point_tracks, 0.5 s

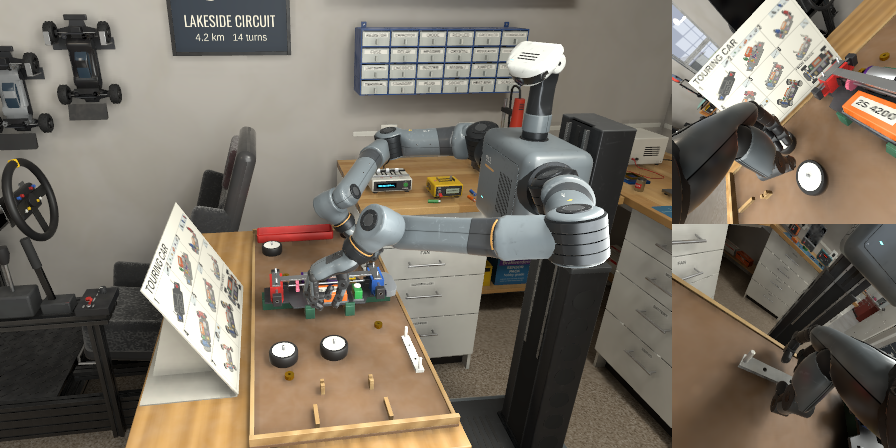R 83 112 1485, -1 91 42, 100 -2 5, 16, tips 17 24 108, 26 69 109, 6 44 75, -13 40 67. L -18 168 1087, -1 91 41, 100 2 -3, 16, tips 17 -31 124, 25 -63 125, 6 -63 124, -13 -40 67. Base. Camera 737, 1 -91 -41
0: (364.0, 224.0, 1.435)
1: (356.8, 260.8, 1.484)
2: (368.8, 260.5, 1.486)
3: (0.017, 0.024, 0.108)
4: (0.026, 0.069, 0.109)
5: (0.006, 0.044, 0.075)
6: (-0.013, 0.040, 0.067)
10: (326.8, 251.2, 1.037)
11: (334.8, 300.4, 1.086)
12: (318.5, 299.9, 1.087)
13: (0.017, -0.031, 0.124)
14: (0.025, -0.063, 0.125)
15: (0.006, -0.063, 0.124)
16: (-0.013, -0.040, 0.067)
base: (0.000, 0.000, 0.000)

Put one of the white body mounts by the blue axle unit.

0: (363.9, 229.1, 1.442)
1: (356.7, 265.6, 1.491)
2: (368.7, 265.3, 1.492)
3: (0.018, 0.024, 0.108)
5: (0.006, 0.044, 0.074)
6: (-0.013, 0.040, 0.066)
10: (326.8, 251.2, 1.037)
11: (334.8, 300.5, 1.086)
12: (318.4, 300.0, 1.087)
